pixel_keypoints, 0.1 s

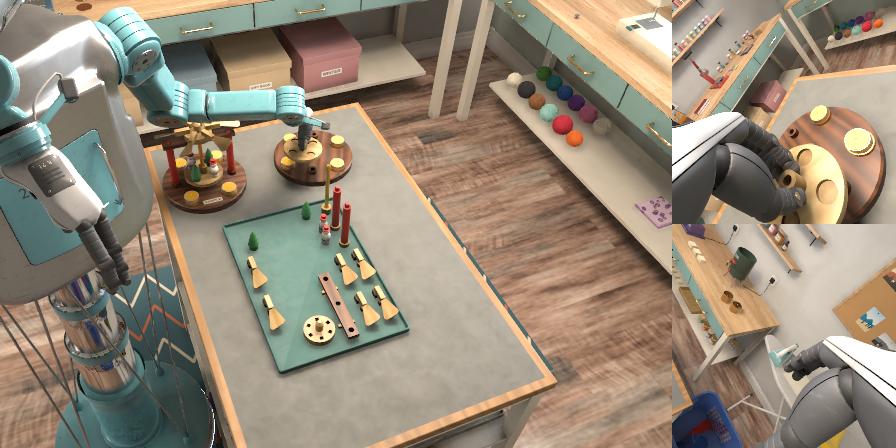R -292 33 766, -4 69 73, 71 54 -46, 96, tips 15 -12 123, 21 106 124, 4 106 125. L -86 -214 1677, -4 69 72, -12 71 -69, 14, tips 16 -31 124, 24 -60 126, 6 -60 125. Base. Camera 1208, 4 -68 -73

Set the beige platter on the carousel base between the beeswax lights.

R231429500 L474311526473370528474363522t501491498i499506498m500503499 B500500500
